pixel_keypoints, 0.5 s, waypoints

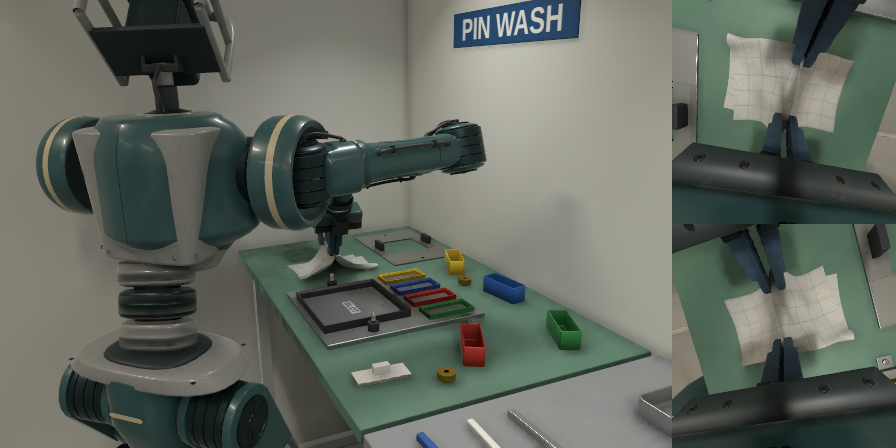R -6 62 1345, -8 80 60, 96 -11 27, 3. L -29 40 1427, 12 99 6, -95 13 -28, 8. Base. Camera 484, -4 -96 -27

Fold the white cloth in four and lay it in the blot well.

R499415479489481480501480481 L480396482482468483490467481 B500500500
